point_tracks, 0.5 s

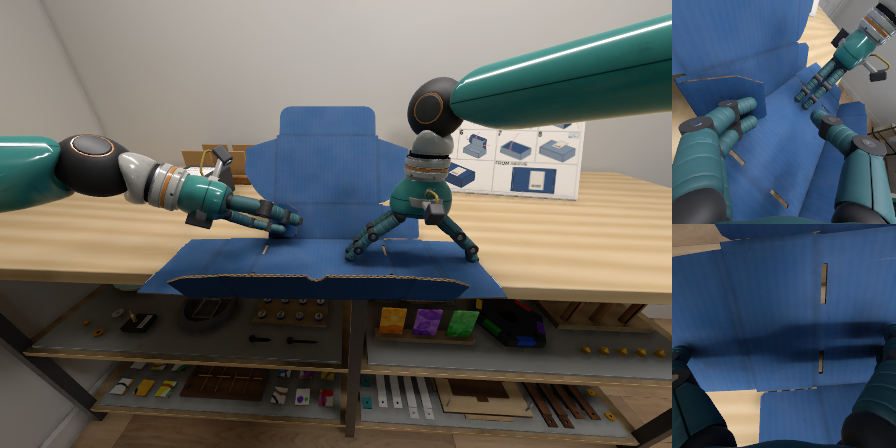R 127 65 388, -2 91 41, -100 -4 5, 126, tips 0 -102 125, 12 102 129, -12 102 129. L -86 -5 375, 85 27 45, 49 -6 -87, 60, tips 0 39 146, 12 -38 146, -12 -38 147. Base. Head 0 30. Camera 247, 0 -87 -50
0: (420.3, 193.8, 0.338)
1: (451.3, 262.7, 0.385)
2: (365.9, 258.7, 0.391)
3: (0.000, -0.102, 0.125)
4: (0.012, 0.102, 0.129)
5: (-0.012, 0.102, 0.129)
10: (203.6, 196.8, 0.320)
11: (291.1, 218.2, 0.340)
12: (277.4, 221.6, 0.410)
13: (0.000, 0.039, 0.146)
14: (0.012, -0.038, 0.146)
15: (-0.012, -0.038, 0.147)
base: (0.000, 0.000, 0.000)
head: (-0.002, 0.519)

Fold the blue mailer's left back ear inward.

0: (418.1, 199.4, 0.341)
1: (452.5, 266.0, 0.385)
2: (367.1, 265.0, 0.394)
3: (0.000, -0.101, 0.126)
4: (0.012, 0.103, 0.128)
5: (-0.012, 0.096, 0.133)
10: (193.3, 195.5, 0.319)
11: (281.5, 217.8, 0.336)
12: (270.1, 221.4, 0.406)
14: (0.012, -0.037, 0.147)
15: (-0.012, -0.037, 0.147)
